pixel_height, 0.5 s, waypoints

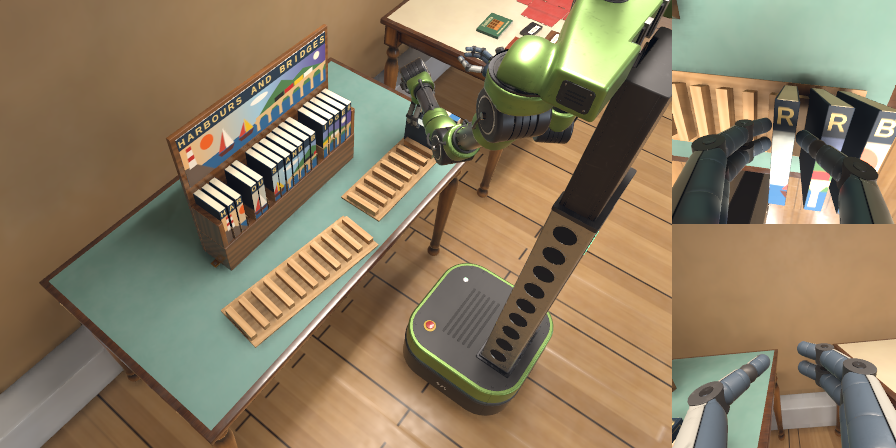R 456 1245 1660, -78 0 63, 63 0 78, 29, tips 0 -24 146, 12 23 147, -12 22 147. L 288 1365 1463, -2 100 -9, 63 8 77, 26, tips 0 22 145, 12 -21 146, -12 -21 146. Base. Camera 1480, 0 80 60, 100 0 0

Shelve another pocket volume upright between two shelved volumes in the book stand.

R465055236500500500499t500500500i500500500m500500500 L417121108497499496478t500481492i500516495m500516495 B500500500
